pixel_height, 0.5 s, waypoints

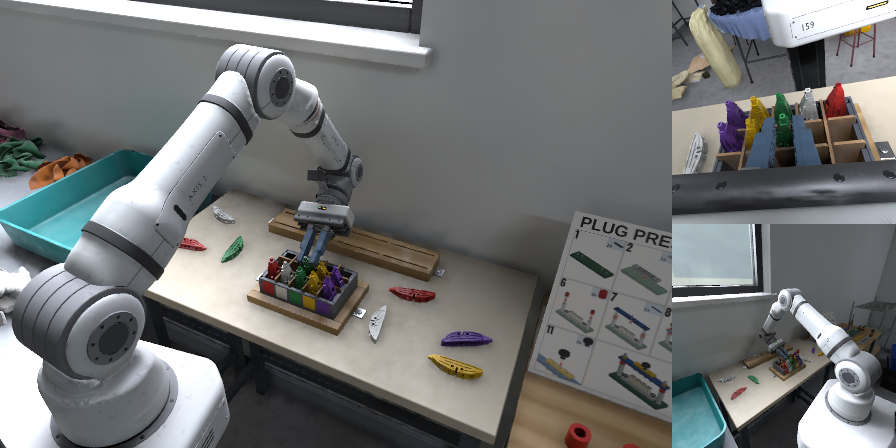R -57 601 750, -32 42 -85, -90 14 41, 16. Base. Camera 688, 0 57 82, 100 0 0

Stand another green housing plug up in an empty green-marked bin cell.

R307258087501500500515 B500500500
